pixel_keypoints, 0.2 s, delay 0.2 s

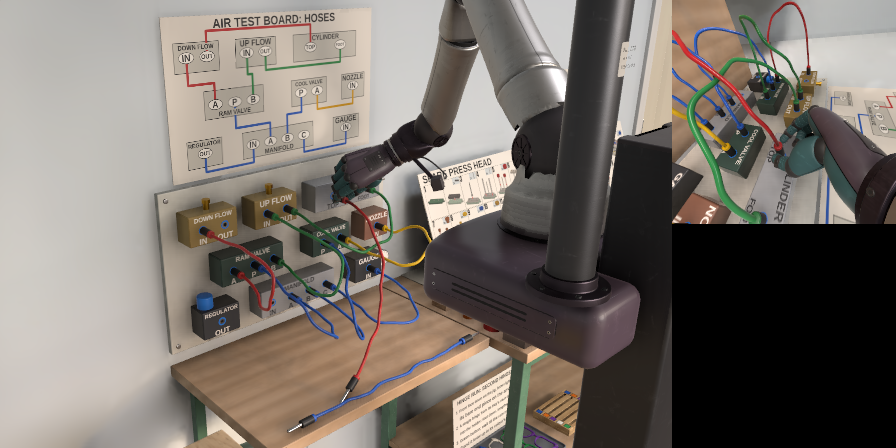R 16 -56 1444, -47 46 75, -75 23 -61, 10, tips 15 29 125, 15 65 126, 7 44 74, -10 41 66, -22 39 59. Base. Camera 1604, 0 -94 -35

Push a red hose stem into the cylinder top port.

R536416501513458502500464499t500500499i500499500m500500500r500500500l500500500 B500500500
